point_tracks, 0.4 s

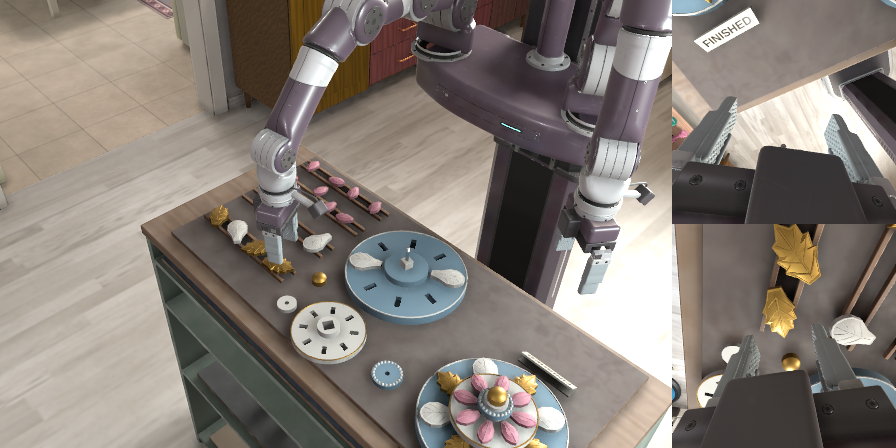R -103 42 1293, 1 74 67, 37 -63 69, 57. L 403 68 1126, 0 75 66, -12 -66 75, 94. Base. Camera 1834, 0 -75 -66
0: (277.4, 196.8, 1.213)
1: (273.1, 257.8, 1.267)
2: (289.9, 231.9, 1.320)
10: (593.1, 209.1, 1.047)
11: (562.2, 240.7, 1.169)
12: (588.3, 288.3, 1.084)
base: (0.000, 0.000, 0.000)

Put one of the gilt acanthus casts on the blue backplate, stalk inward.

0: (271.5, 201.1, 1.222)
1: (266.9, 261.4, 1.276)
2: (284.2, 235.8, 1.329)
10: (593.2, 209.2, 1.047)
11: (562.4, 240.9, 1.169)
12: (588.5, 288.5, 1.084)
